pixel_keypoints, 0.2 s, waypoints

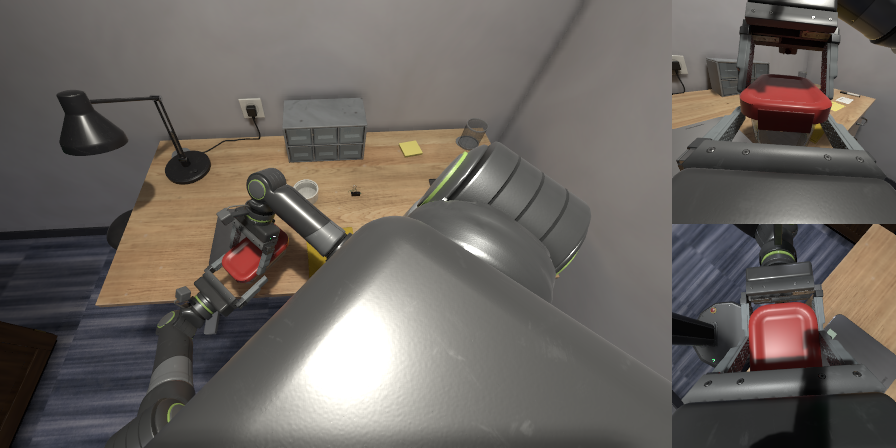R -223 82 704, -36 79 50, -75 -56 35, 97. L -231 112 733, 66 -63 40, 75 56 -35, 110. Camera 1547, 0 -53 -85

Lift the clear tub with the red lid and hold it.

R419495492421571494394533489 L375610505424576514402545494
